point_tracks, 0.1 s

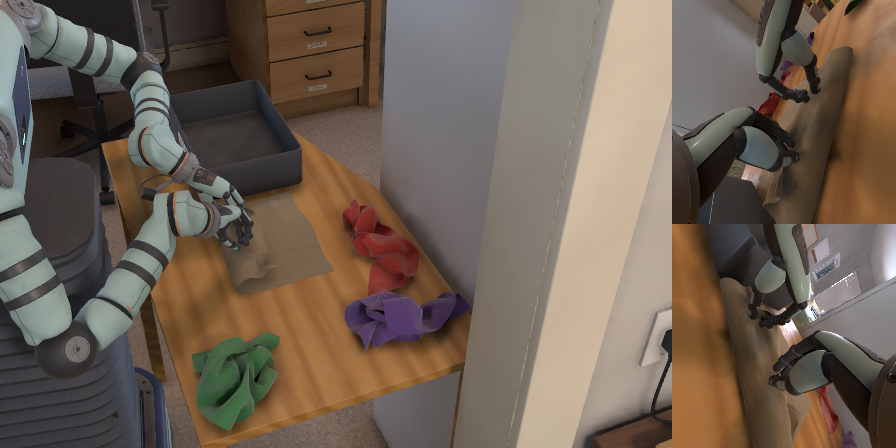R -184 35 1601, 26 69 68, 54 -68 49, 5, tips 13 31 105, 18 49 106, 3 48 105. L -213 -17 1668, 26 68 68, -94 0 35, 5, tips 13 -30 105, 18 -48 105, 4 -48 105. Base. Camera 1877, 0 -78 -63
0: (215.3, 196.8, 1.520)
1: (233.8, 246.3, 1.595)
2: (241.8, 237.1, 1.608)
3: (0.013, 0.031, 0.105)
4: (0.018, 0.049, 0.106)
5: (0.003, 0.048, 0.105)
10: (205.1, 170.4, 1.586)
11: (221.6, 214.6, 1.672)
12: (233.0, 214.5, 1.663)
13: (0.013, -0.030, 0.105)
14: (0.018, -0.048, 0.105)
15: (0.004, -0.048, 0.105)
base: (0.000, 0.000, 0.000)

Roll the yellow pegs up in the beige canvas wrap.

0: (224.0, 194.5, 1.525)
1: (240.2, 244.6, 1.600)
2: (248.3, 235.5, 1.613)
3: (0.013, 0.030, 0.105)
5: (0.003, 0.049, 0.106)
10: (214.5, 168.5, 1.590)
11: (228.6, 213.6, 1.675)
12: (240.3, 213.7, 1.667)
14: (0.018, -0.049, 0.105)
